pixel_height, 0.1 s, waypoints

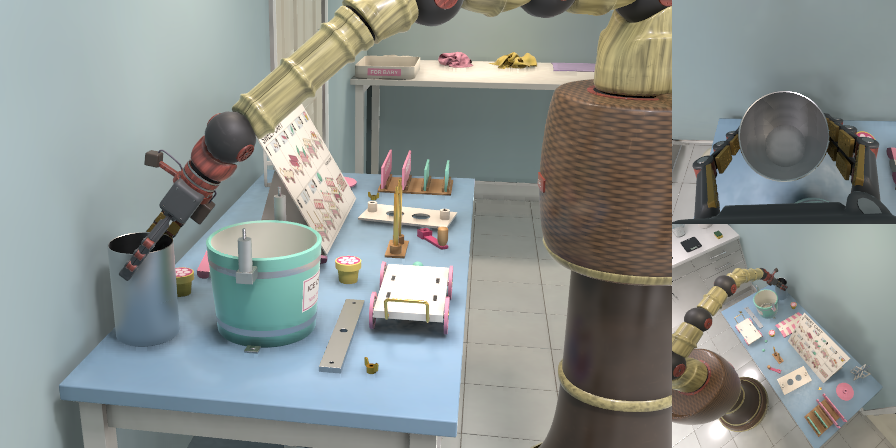R -339 522 1333, -61 79 8, 12 0 99, 109. Base. Camera 662, 0 33 95, 100 0 0

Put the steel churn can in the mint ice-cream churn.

R136237179500500500490 B500501500
